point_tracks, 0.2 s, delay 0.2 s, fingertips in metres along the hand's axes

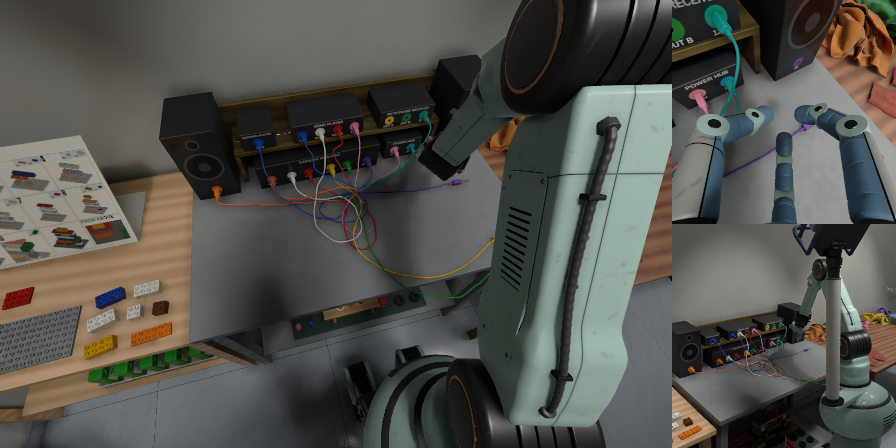R 307 -203 783, 37 -27 89, 74 66 -11, 25, tips 0 -20 146, 18 10 146, -17 10 146. Base. Head -15 58. Camera 714, 0 -53 -85
0: (443.4, 152.8, 0.677)
1: (438.0, 145.8, 0.786)
2: (450.5, 155.9, 0.781)
3 thumb: (0.000, -0.020, 0.146)
4 index: (0.018, 0.010, 0.146)
5 middle: (-0.017, 0.010, 0.146)
base: (0.000, 0.000, 0.000)
head: (-0.262, 1.013)

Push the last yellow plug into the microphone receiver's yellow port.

0: (452.0, 184.5, 0.669)
1: (453.8, 176.9, 0.775)
2: (468.5, 185.3, 0.758)
4 index: (0.018, 0.011, 0.146)
5 middle: (-0.018, 0.011, 0.146)
head: (-0.260, 1.011)
